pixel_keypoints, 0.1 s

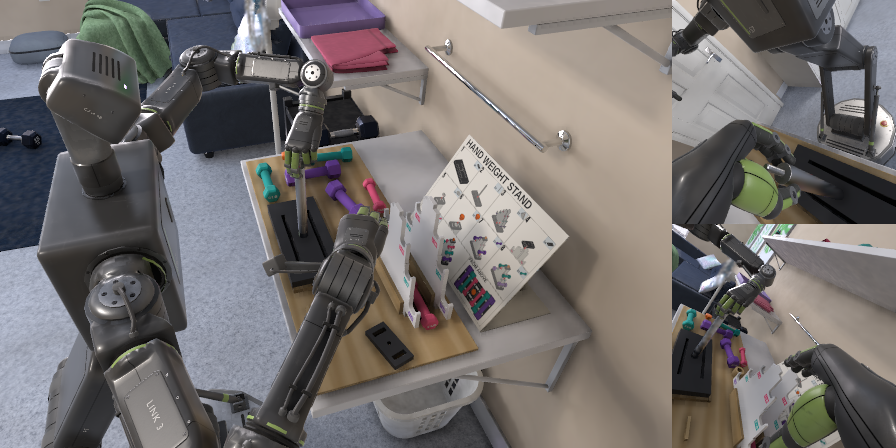R 31 49 850, 10 36 93, 17 -92 34, 96, tips 15 -12 123, 21 106 124, 4 106 125, -13 107 122, -28 104 102. L -89 -134 1208, 1 75 66, 32 -63 71, 21, tips 15 -29 124, 25 -65 126, 6 -66 125, -10 -43 56, -22 -42 51. Base. Camera 953, -1 -75 -66

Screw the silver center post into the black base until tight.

R512504500t500500500r500500500 L460352500464408503462426497t500506500i500494500m500494500r500500501l500500500 B500500500
